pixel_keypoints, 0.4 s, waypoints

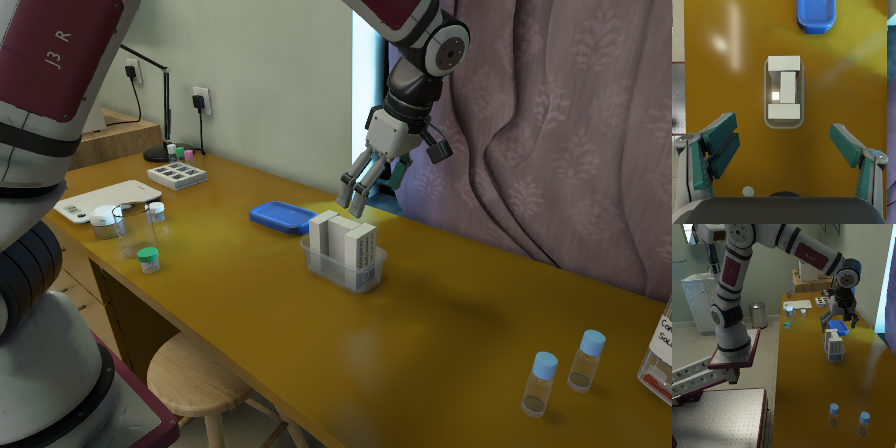R 60 -47 683, -25 73 63, 66 -35 67, 108. Camera 455, -1 -89 -46

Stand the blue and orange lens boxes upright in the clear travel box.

done
